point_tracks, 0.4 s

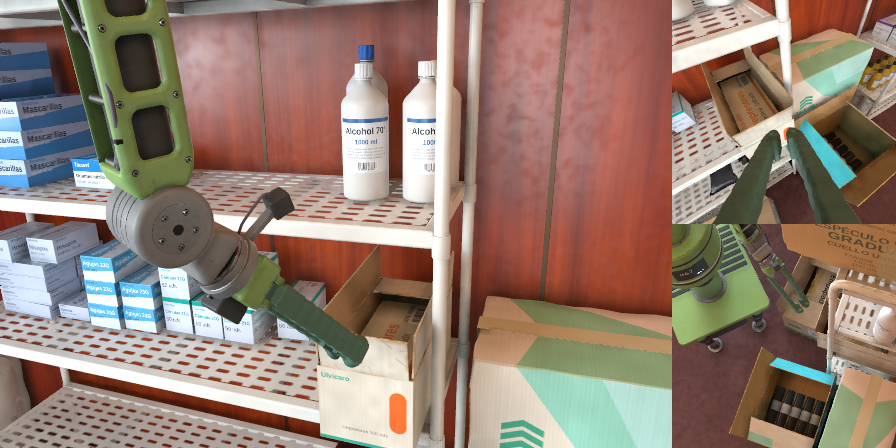R 9 158 706, 53 51 67, 70 18 -69, 10. Camera 1361, -4 -95 -30
0: (287.8, 306.3, 0.626)
1: (334.1, 339.7, 0.717)
2: (350.1, 347.2, 0.696)

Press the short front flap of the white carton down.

0: (294.9, 320.7, 0.640)
1: (339.1, 352.6, 0.730)
2: (350.1, 357.7, 0.717)
